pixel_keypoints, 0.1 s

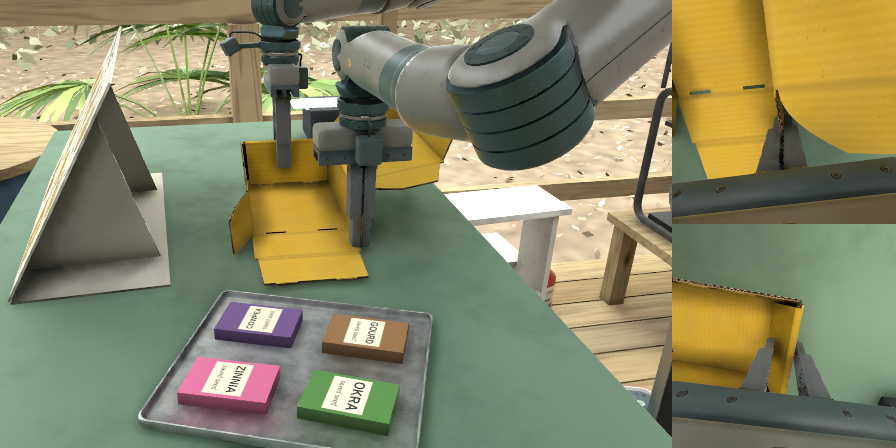R -94 -117 1167, 0 93 36, -18 -36 92, 30. L 34 18 952, -1 92 40, 98 -8 21, 2. Base. Camera 434, 1 -91 -42

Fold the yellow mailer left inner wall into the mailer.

R444308498448414507445401502 L524411507528527506517529507 B500500500
